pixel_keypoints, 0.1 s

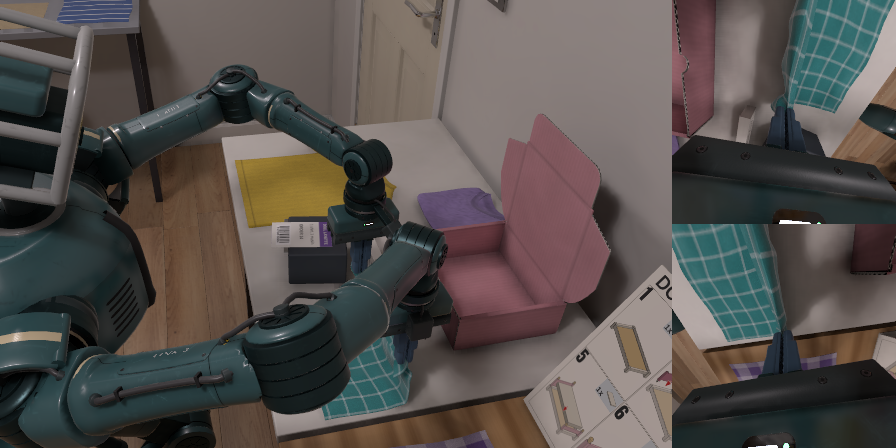R 104 198 962, -3 80 60, 96 -15 25, 2. L 41 71 1102, -4 80 60, -95 15 -26, 2. Base. Camera 830, 3 -79 -61

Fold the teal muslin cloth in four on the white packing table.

R567615502555701502565697501 L520485502512568503520566502
